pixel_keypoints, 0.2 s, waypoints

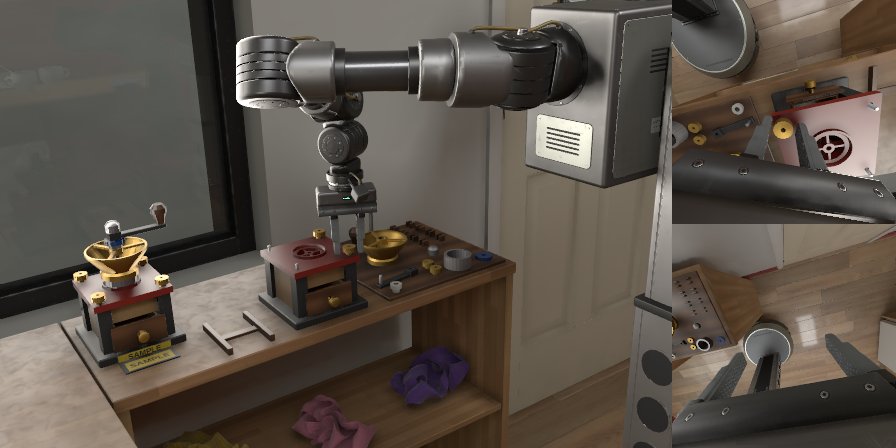R 546 -351 1756, 5 94 35, 85 -22 47, 110. L 24 43 1454, 5 94 35, -99 8 -6, 34. Base. Camera 674, -5 -94 -35

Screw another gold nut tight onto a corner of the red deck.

R733197500 L508444500507533501516531499 B500500500
